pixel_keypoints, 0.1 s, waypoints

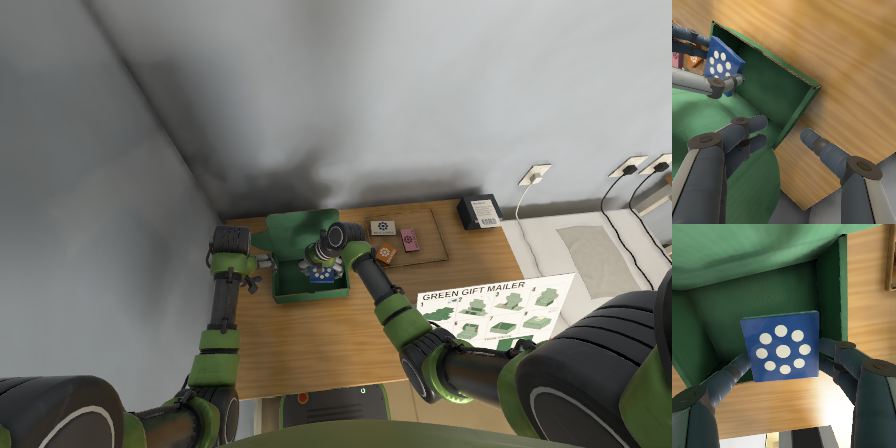R -44 151 965, 1 53 85, 100 -1 0, 70, tips 0 -44 145, 12 43 146, -12 43 147. L -211 145 910, 36 27 89, -77 62 12, 35, tips 0 27 146, 12 -26 147, -12 -25 147. Base. Camera 1023, 0 -51 -86

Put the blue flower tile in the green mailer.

R474556549465580542488578545t500511499i500490499m500490499 L402563500421580500435563500t500500500i500500500m500500500 B500500500
